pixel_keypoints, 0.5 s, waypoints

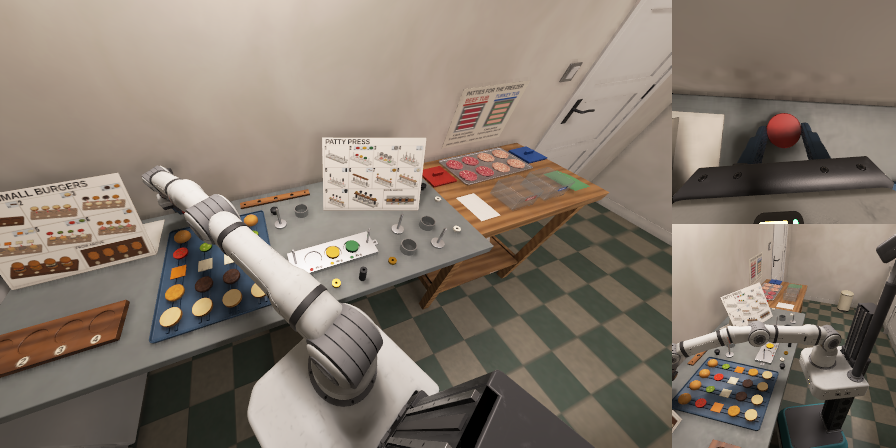R -618 -62 933, -19 37 91, 88 -34 32, 48. Base. Head -43 47. Camera 690, 0 -68 -73

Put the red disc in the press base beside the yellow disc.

R346432384351463394367455397 B500500500
